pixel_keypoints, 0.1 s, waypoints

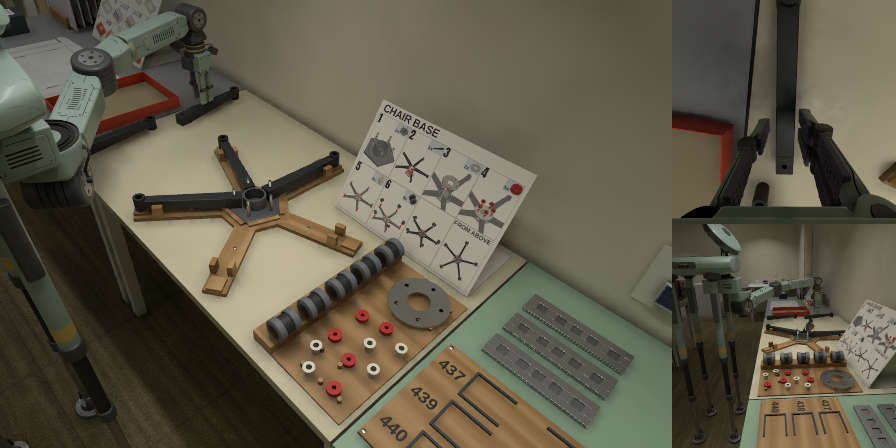R -439 -420 1604, -5 75 66, 81 41 -41, 37. Base. Camera 828, 6 -75 -66

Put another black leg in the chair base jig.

R360253500359302500371310500 B499500500
